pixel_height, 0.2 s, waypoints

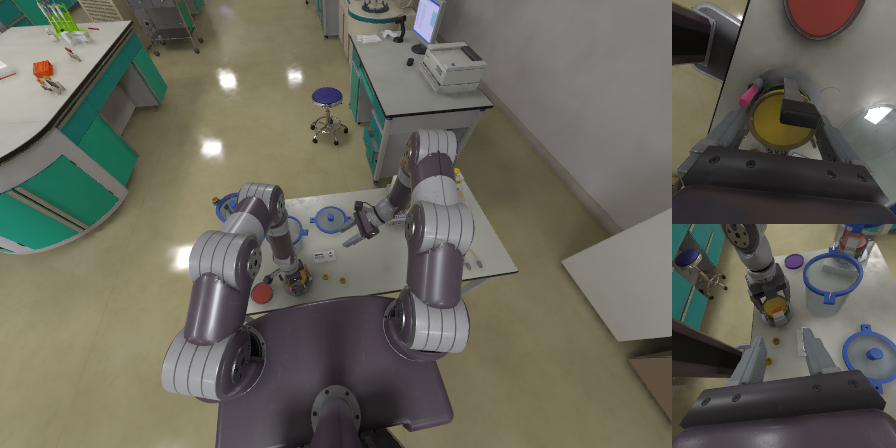R 31 731 403, -73 65 -19, -25 0 97, 52. L -168 915 315, 0 100 0, -46 0 89, 89. Base. Camera 968, 0 85 53, 100 0 0

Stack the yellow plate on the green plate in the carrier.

R344236237500499500499 L294278032502500500498 B500500500
